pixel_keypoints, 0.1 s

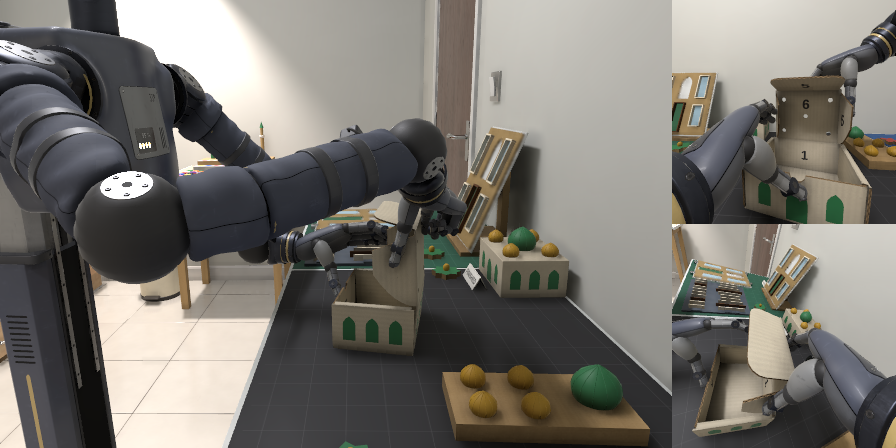R 120 30 751, -12 82 56, 61 -38 69, 95, tips 15 -9 124, 24 101 126, 6 101 125, -10 40 66, -21 39 59. L 52 77 844, 68 60 -41, -70 70 -15, 96, tips 15 18 119, 19 -120 113, 4 -112 120, -12 -117 116, -28 -114 95. Base. Camera 378, -2 -97 -24

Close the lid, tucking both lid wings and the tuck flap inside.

R571429503549559506583507499t501503501i500500500m500500500r500500500l500500500 L478504497504601500547533504t501481506i501510505m500506502r500501500l500501501 B500500500
